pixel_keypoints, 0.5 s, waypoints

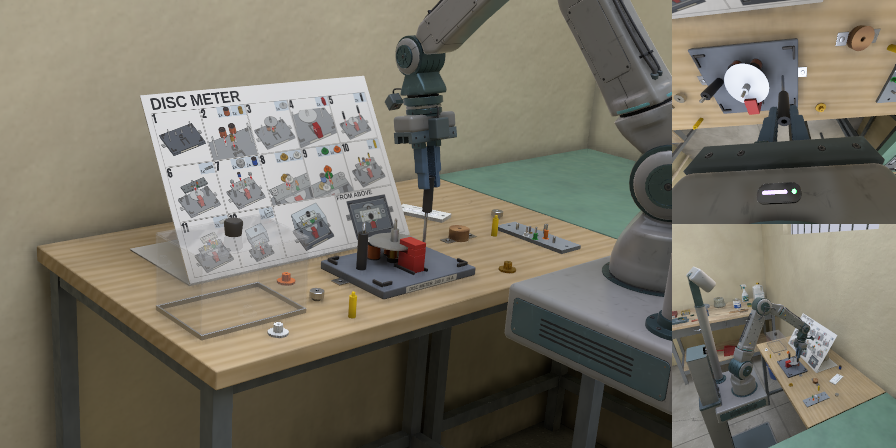R 166 -76 1799, 8 98 15, 77 -16 62, 16. Base. Camera 631, 5 -95 -31

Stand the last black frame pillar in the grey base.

R586345502584447503596443501
